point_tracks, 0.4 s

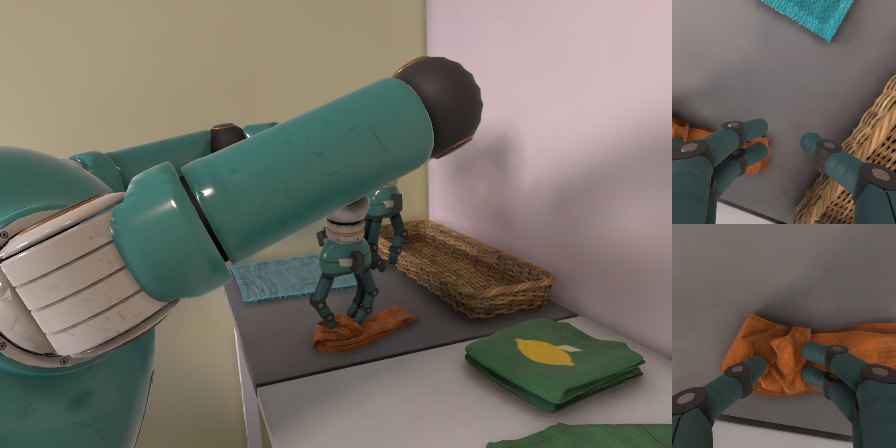R 13 155 861, -1 93 38, 84 -20 50, 30, tips 0 -24 146, 12 23 147, -12 23 147. L 94 69 984, 6 97 25, 73 -21 65, 27, tips 0 23 146, 12 -22 147, -12 -21 147. Base. Camera 1181, -6 -97 -24
0: (343.9, 250.6, 0.816)
1: (330.0, 319.4, 0.849)
2: (354.9, 310.8, 0.874)
3: (0.000, -0.024, 0.146)
4: (0.012, 0.023, 0.147)
5: (-0.012, 0.023, 0.147)
10: (381.7, 197.8, 0.954)
11: (391.9, 255.7, 1.000)
12: (375.5, 262.0, 0.969)
13: (0.000, 0.023, 0.146)
14: (0.012, -0.022, 0.147)
15: (-0.012, -0.021, 0.147)
base: (0.000, 0.000, 0.000)

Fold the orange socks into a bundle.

0: (347.8, 228.2, 0.781)
1: (335.1, 301.7, 0.812)
2: (359.1, 291.9, 0.841)
4: (0.012, 0.024, 0.147)
10: (380.3, 198.2, 0.949)
11: (390.6, 256.4, 0.994)
12: (374.1, 262.9, 0.963)
15: (-0.012, -0.022, 0.147)
